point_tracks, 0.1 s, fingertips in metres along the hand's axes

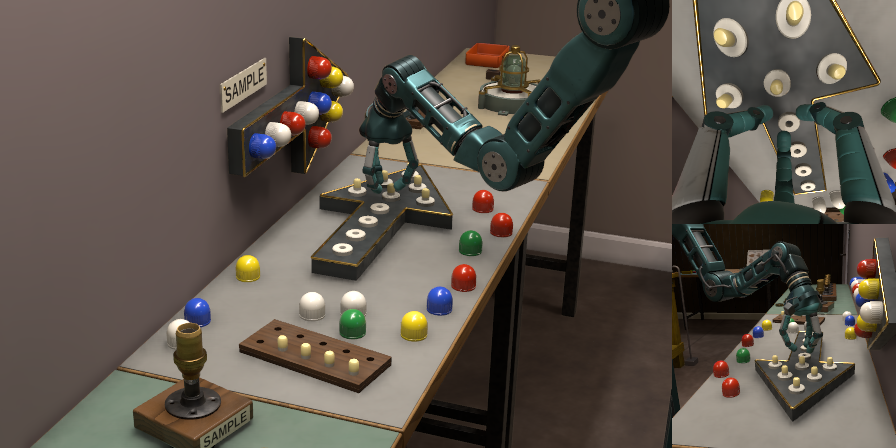R 94 -80 2169, 0 91 41, 40 37 -84, 32, tips 0 -24 152, 22 13 152, -21 12 151. Base. Camera 887, 0 -91 -41
0: (385.0, 122.8, 2.120)
1: (377.9, 177.1, 2.191)
2: (389.7, 186.3, 2.148)
3 thumb: (0.000, -0.024, 0.152)
4 index: (0.022, 0.013, 0.152)
5 middle: (-0.021, 0.012, 0.151)
base: (0.000, 0.000, 0.000)

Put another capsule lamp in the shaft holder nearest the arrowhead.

0: (377.5, 130.3, 2.075)
1: (370.3, 185.4, 2.146)
2: (382.7, 195.2, 2.102)
3 thumb: (0.000, -0.026, 0.152)
4 index: (0.021, 0.012, 0.152)
5 middle: (-0.022, 0.013, 0.152)
